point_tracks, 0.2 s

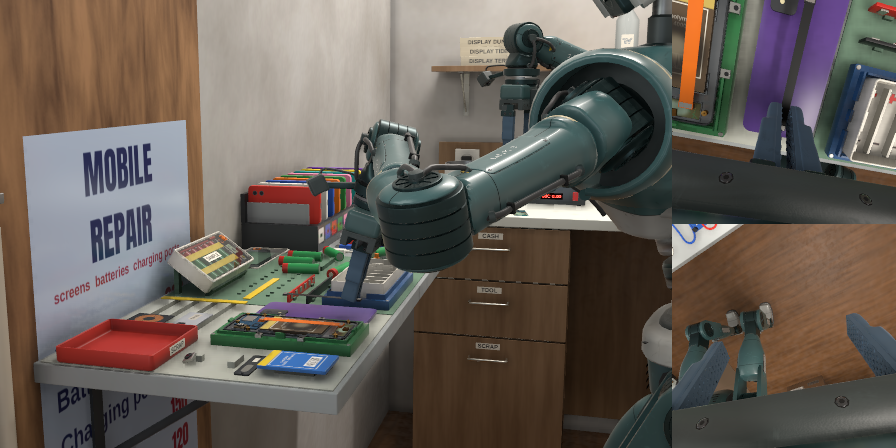R 362 -154 1633, -1 98 17, 52 -15 84, 110. L 22 92 1141, -25 94 24, 28 -16 95, 7. Base. Camera 1230, -1 -99 -17
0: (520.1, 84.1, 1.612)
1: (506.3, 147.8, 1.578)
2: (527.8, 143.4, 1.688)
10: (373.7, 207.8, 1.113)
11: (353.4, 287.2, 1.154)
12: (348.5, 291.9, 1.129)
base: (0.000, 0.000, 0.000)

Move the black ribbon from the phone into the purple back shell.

0: (520.1, 84.2, 1.612)
1: (506.3, 147.9, 1.578)
2: (527.8, 143.4, 1.688)
10: (373.5, 219.2, 1.115)
11: (352.7, 298.6, 1.153)
12: (349.0, 302.2, 1.134)
